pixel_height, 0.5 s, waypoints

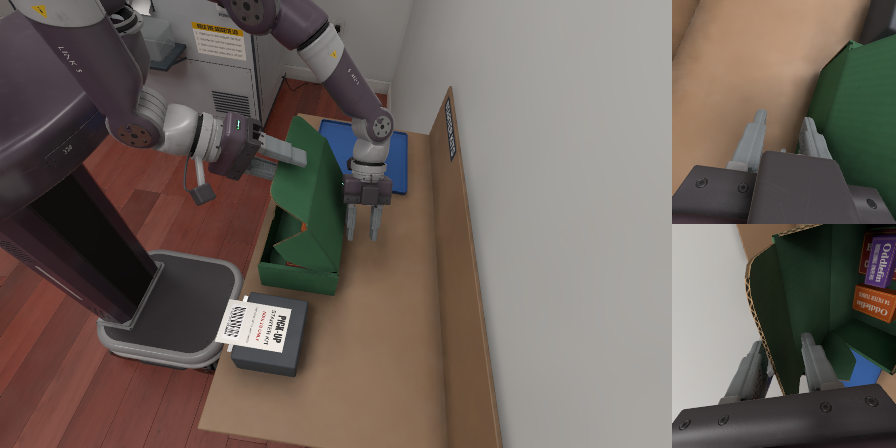R -34 398 395, 88 45 14, -46 88 6, 40. L 113 575 388, 2 84 -54, -100 -1 -5, 40. Base. Camera 656, 8 81 58, 99 -10 0

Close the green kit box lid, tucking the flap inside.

R279170243500499500476 L361232081 B500500500
